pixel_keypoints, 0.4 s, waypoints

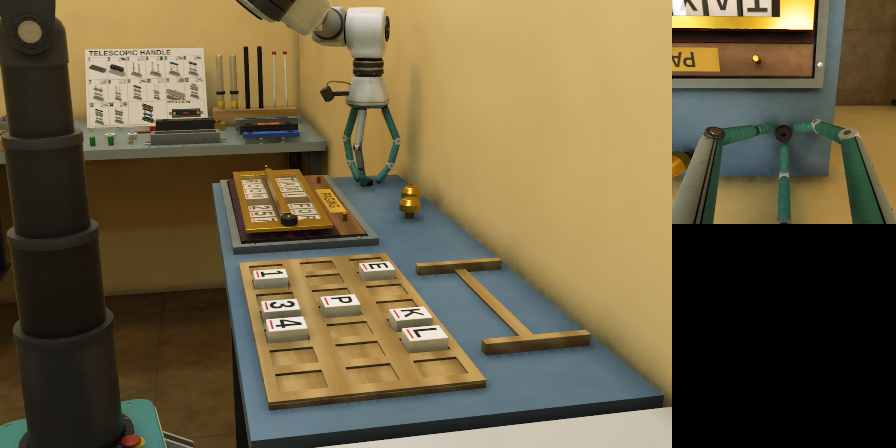R 62 -92 1493, 0 96 29, 32 -27 91, 33, tips 0 -23 199, 20 11 199, -20 12 199. Base. Camera 360, 0 -96 -29

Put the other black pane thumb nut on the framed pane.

R530343500527436503532428498t500504501i495497501m505497501 B500500500
